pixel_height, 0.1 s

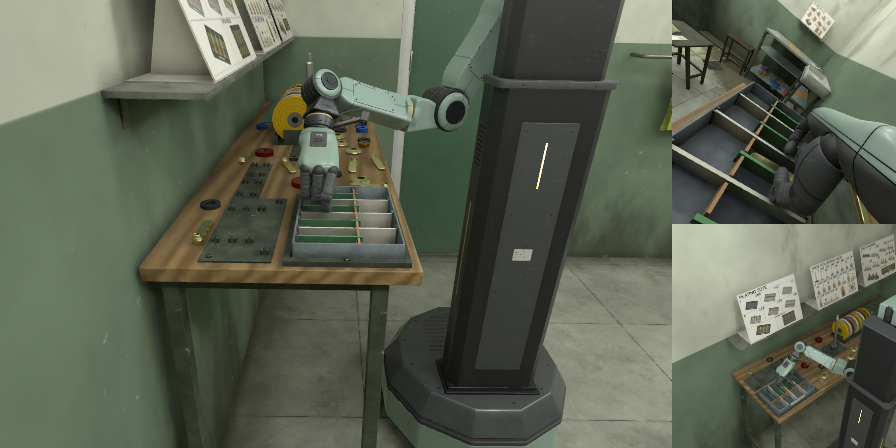R -15 374 869, 0 100 -7, -4 -7 -100, 13, tips 22 34 129, 23 79 131, 8 53 89, -14 48 80. Base. Camera 407, 1 43 90, 100 -2 0

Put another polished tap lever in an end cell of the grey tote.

R325207035500500500501t500500500i500500500m500500500r500500500 B500500500
